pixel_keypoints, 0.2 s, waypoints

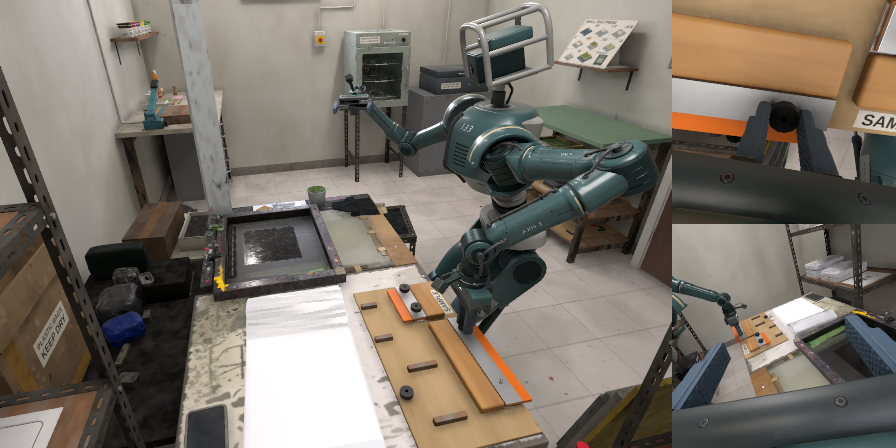R 56 -410 1462, -14 53 -84, -99 -1 16, 110. L 299 232 947, 2 89 46, -13 -46 88, 26. Base. Camera 701, -2 -88 -47

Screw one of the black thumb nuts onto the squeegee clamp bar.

R518315500 L634584500618637499636656501 B500501500
